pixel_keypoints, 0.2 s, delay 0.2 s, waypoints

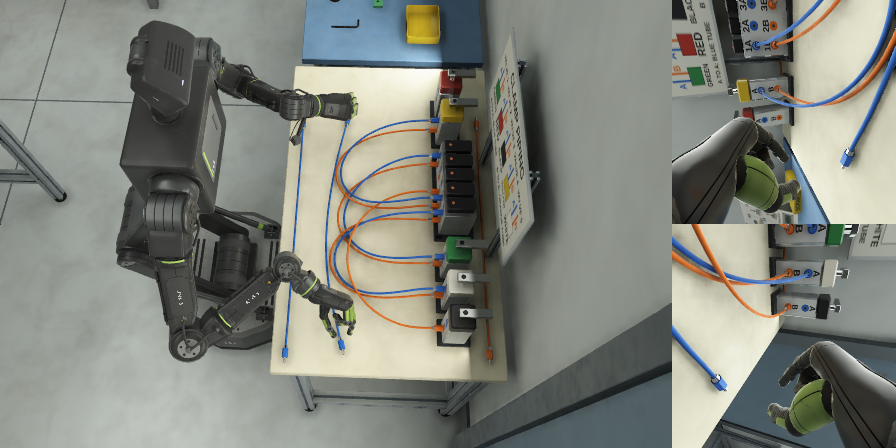R 14 269 1528, 15 96 24, 99 -16 1, 13, tips 15 27 124, 15 67 126, 6 44 74, -10 40 66, -21 39 59. L 33 -353 1813, 29 -41 86, -94 -30 17, 13, tips 15 -27 124, 15 -67 126, 7 -43 74, -10 -40 66, -21 -39 60. Base. Camera 1607, -1 -42 -91

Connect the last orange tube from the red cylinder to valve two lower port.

R499602523495669523511667522t500500500i500500500m500500500r500500500l500500500 L500350521506331519513335520t500500500i500500500m500500500r500500500l501500500 B500500500
